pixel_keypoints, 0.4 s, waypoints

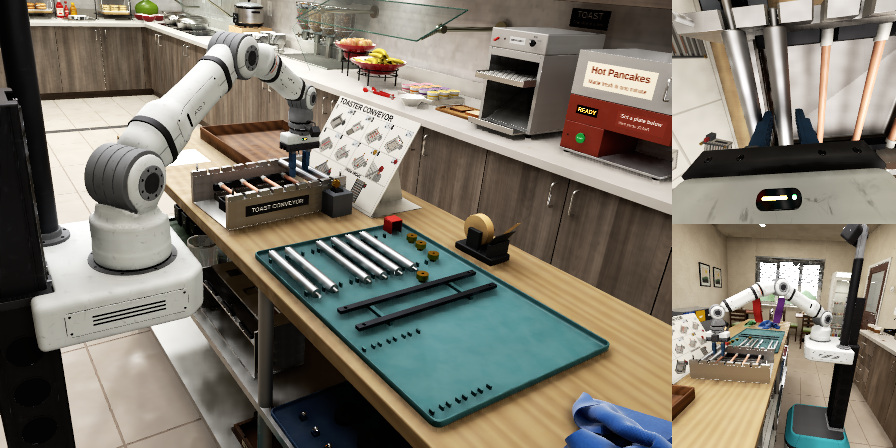R -111 -156 1729, -6 92 39, -81 18 -56, 32. Base. Camera 635, 6 -92 -39

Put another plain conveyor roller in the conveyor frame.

R464356497469413497455417497 B500500500
